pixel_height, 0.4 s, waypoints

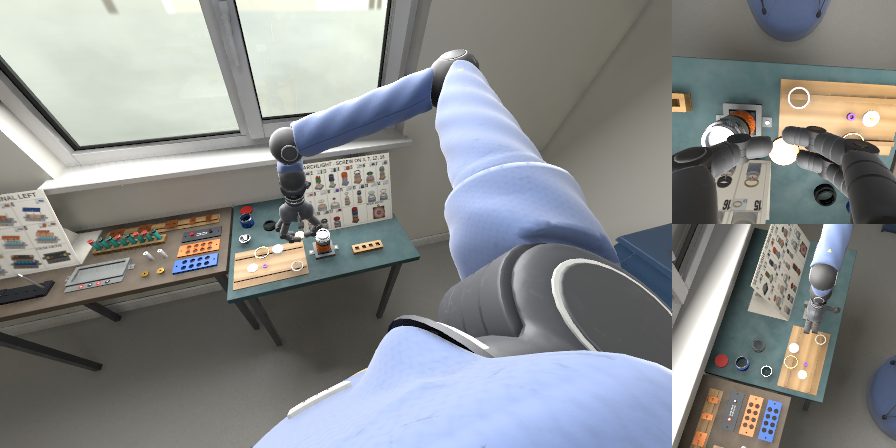R -133 633 536, -3 100 0, -97 -3 -24, 18, tips 0 -24 158, 15 7 159, -15 26 161. Head -35 46. Camera 758, 0 72 69, 100 0 0

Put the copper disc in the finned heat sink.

R312228150500417498485t500503499i500501500m500496498 E501500
